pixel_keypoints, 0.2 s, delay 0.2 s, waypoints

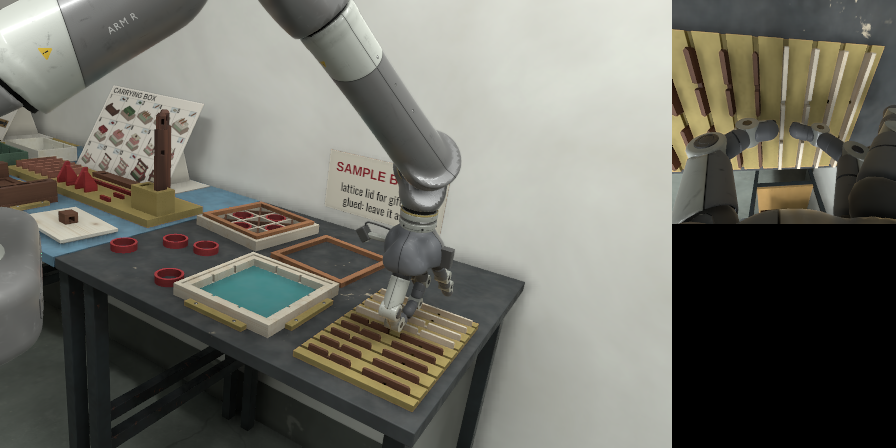R 117 163 888, -7 92 38, 53 -29 80, 12, tips 0 -19 158, 30 125 157, 0 17 160, -30 125 157. Camera 447, 11 -94 -31

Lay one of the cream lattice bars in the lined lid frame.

R575550501563648504569638498t500505500i500500500m500496500r500500500
